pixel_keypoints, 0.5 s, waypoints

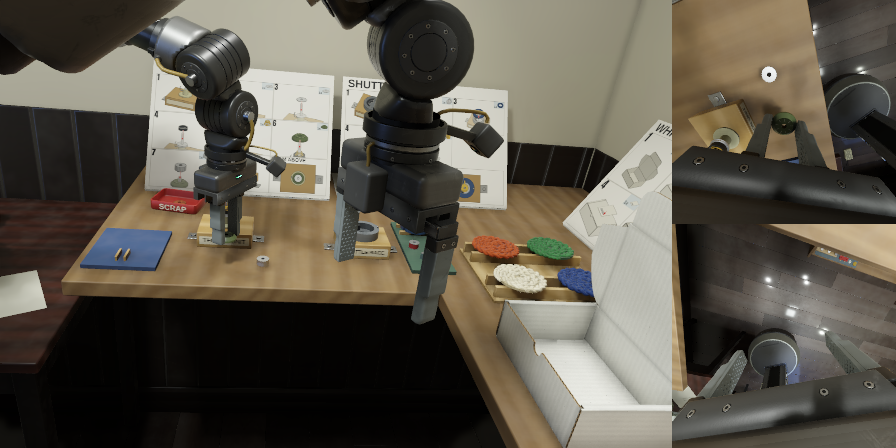R 43 49 494, -10 91 41, 56 39 -73, 110. L -187 14 888, -9 90 42, -42 34 -84, 33. Camera 462, 10 -90 -41

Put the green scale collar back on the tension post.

R563395499 L392336547384440549398430540
